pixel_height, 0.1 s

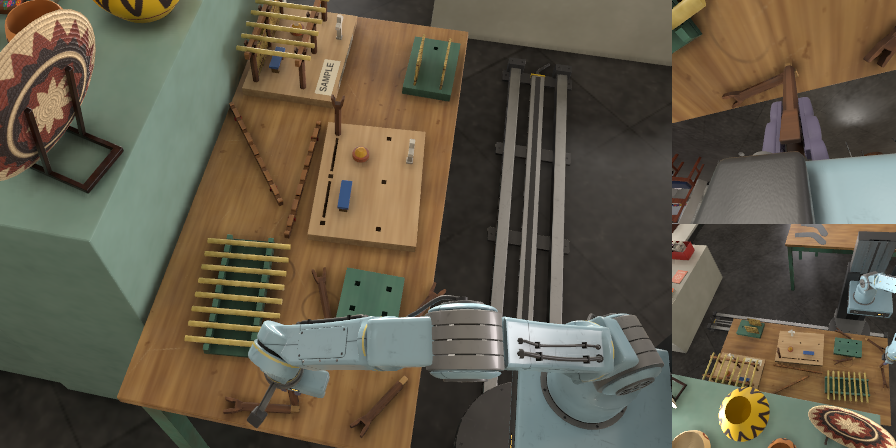R -95 1182 376, 0 100 0, 96 0 -27, 15. Base. Camera 1294, 0 85 53, 100 0 0

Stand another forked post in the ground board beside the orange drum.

R286384118500500500485 B500500500
